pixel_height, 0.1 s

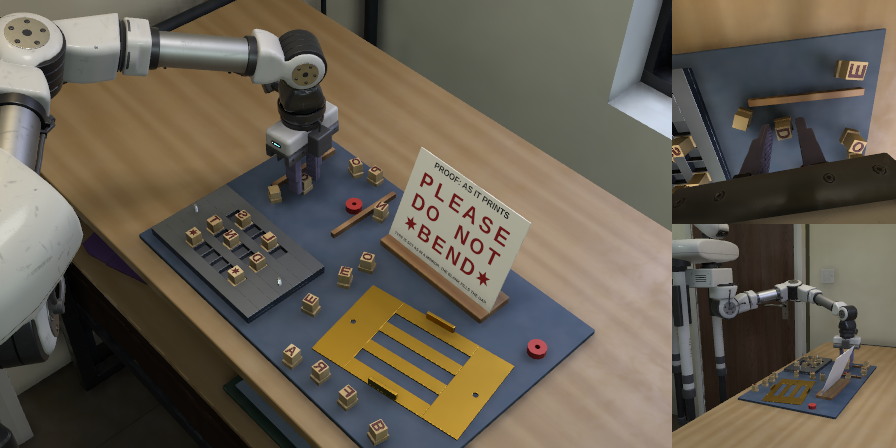R -50 1004 1074, 0 100 0, 65 0 76, 30. Base. Camera 1036, 0 72 70, 100 0 0

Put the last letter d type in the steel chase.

R303177033500500500470 B500500500
